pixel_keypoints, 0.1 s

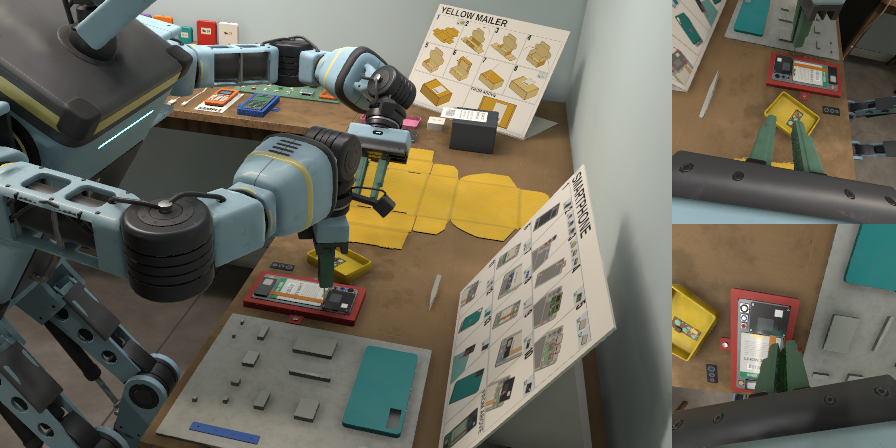R -17 83 1105, -4 88 48, 15 48 -87, 8. L 54 -57 1263, -24 93 -27, -95 -18 25, 20. Base. Camera 676, 4 -88 -48

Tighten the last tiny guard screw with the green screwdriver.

R491479502489575499488585505 L544361500 B500500500
